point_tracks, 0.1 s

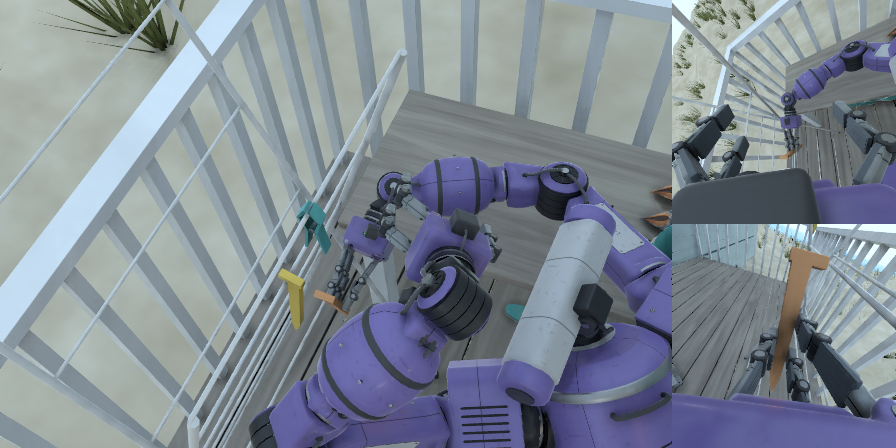R 11 151 1474, -44 89 -12, -87 -39 30, 19. L 155 -17 1072, 6 -45 89, 92 37 12, 128. Camera 2054, -14 -54 -83
0: (366.0, 244.6, 1.489)
1: (349.0, 301.5, 1.468)
2: (332.1, 293.4, 1.480)
10: (445.5, 250.2, 0.965)
11: (484.7, 229.5, 1.081)
12: (394.0, 192.7, 1.063)

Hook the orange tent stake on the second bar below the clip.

0: (355.1, 263.0, 1.492)
1: (333.6, 317.1, 1.456)
2: (321.0, 310.8, 1.466)
10: (445.5, 250.3, 0.965)
11: (484.7, 229.6, 1.081)
12: (394.0, 192.7, 1.064)
